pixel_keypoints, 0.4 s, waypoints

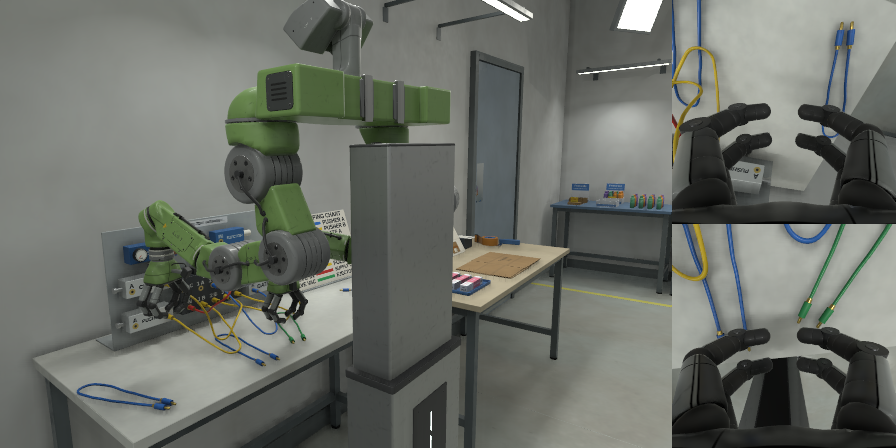R -149 284 1347, 3 99 17, 72 -14 68, 26, tips 19 -21 130, 18 21 130, -18 21 130, -18 -21 130. L -436 236 1181, 2 99 16, -46 15 -88, 26, tips 18 21 131, 18 -21 131, -18 -21 131, -18 21 131. Base. Camera 578, -2 -99 -16

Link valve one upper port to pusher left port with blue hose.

R429606469424671467439663472t500500500i500500500m500500500r500500500 L339576498340648496343639500i500500500m500500500r500500500 B500500500
